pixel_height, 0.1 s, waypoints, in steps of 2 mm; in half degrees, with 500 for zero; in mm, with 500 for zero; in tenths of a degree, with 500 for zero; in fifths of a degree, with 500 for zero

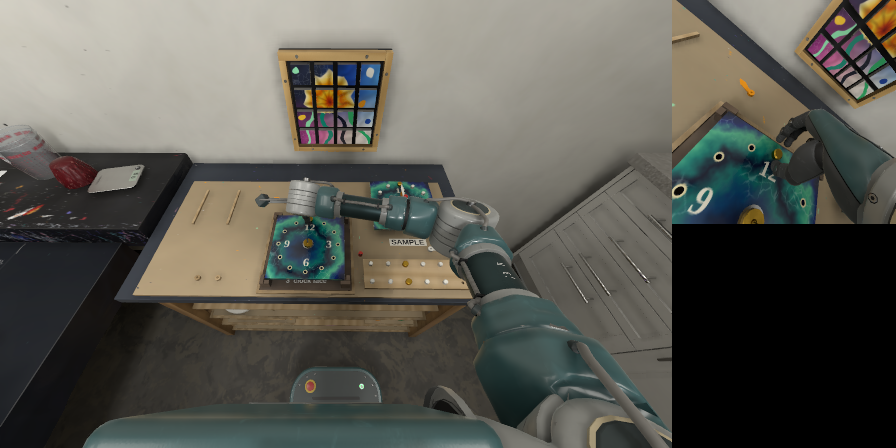R -87 561 437, 0 100 0, 0 0 100, 29, tips 15 25 125, 24 68 126, 7 70 126, -10 41 62, -22 40 56. Base. Head 0 54. Camera 1442, 0 81 59, 100 0 0

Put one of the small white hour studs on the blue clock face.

R308214444500500500501t500499500i500500500m500501500r500500502l500500501 B500500500 E500500
